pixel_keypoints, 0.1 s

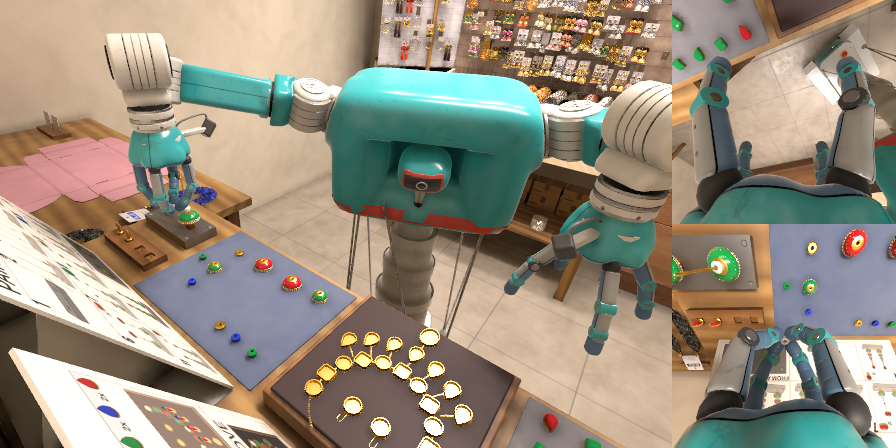R -265 -32 611, -3 85 52, 9 52 -85, 8, tips 0 -10 123, 11 0 123, 0 11 123, -10 0 123. L 291 90 460, -3 85 53, -97 -16 20, 126, tips 0 73 123, 73 0 123, 0 -73 123, -73 0 123. Base. Camera 431, 3 -85 -53

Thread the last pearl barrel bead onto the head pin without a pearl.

R312320547329424537326431549t500505497i491500495m500491495r510500495 L779483501674592500804627500 B500500500
